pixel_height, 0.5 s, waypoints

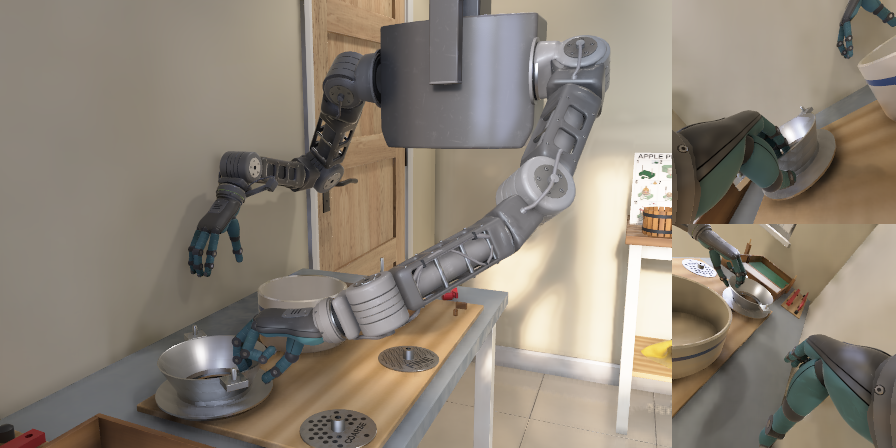R -249 318 1202, 0 100 0, -45 0 -89, 96, tips 15 -12 123, 21 106 124, 4 106 125, -13 107 122. L -129 386 832, -48 87 10, 85 49 -18, 22, tips 15 -28 124, 24 -65 125, 6 -65 125, -10 -40 66. Base. Camera 449, 0 19 98, 100 2 0

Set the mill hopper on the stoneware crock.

R222262132 L257368061500500500487t500493500i500508500m500507500r500500500
